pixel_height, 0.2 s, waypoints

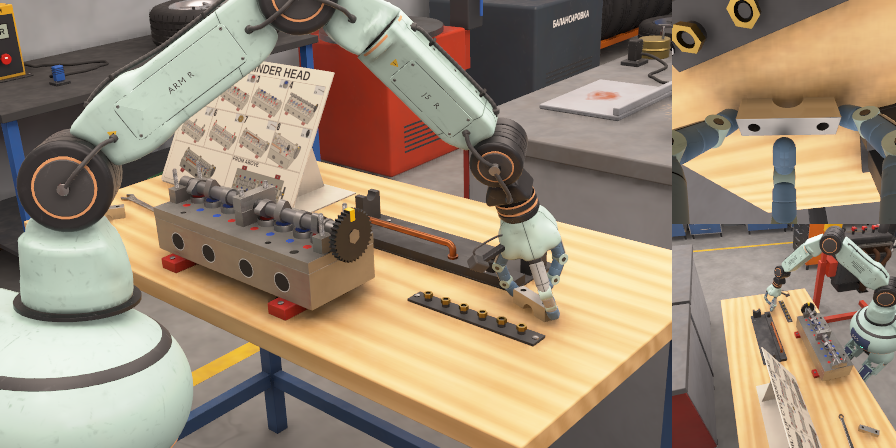R 279 626 1213, 32 94 15, 6 -17 98, 58, tips 0 -48 147, 48 28 147, 6 -3 134. Base. Camera 655, -2 38 92, 100 6 0

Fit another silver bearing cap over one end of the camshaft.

R547290030500500500484t500504500i492494500m500500500
